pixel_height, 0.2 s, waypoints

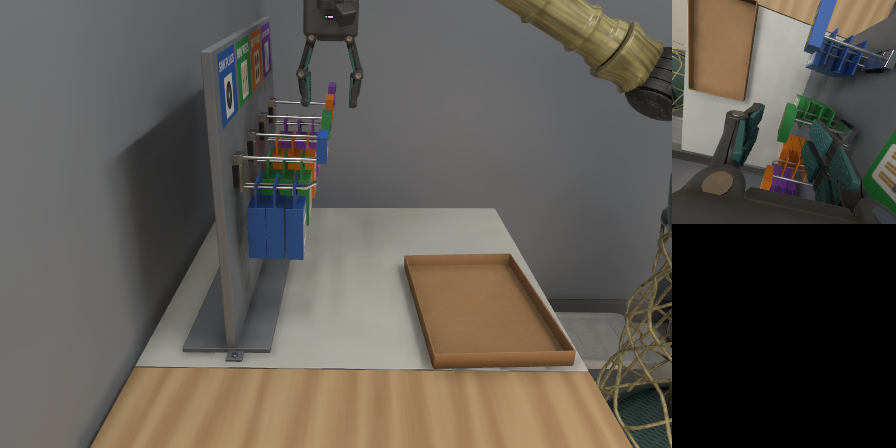R -11 184 974, -3 100 1, -100 -3 2, 60. Camera 522, 0 38 92, 100 1 0

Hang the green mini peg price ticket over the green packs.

R352080359500500500528
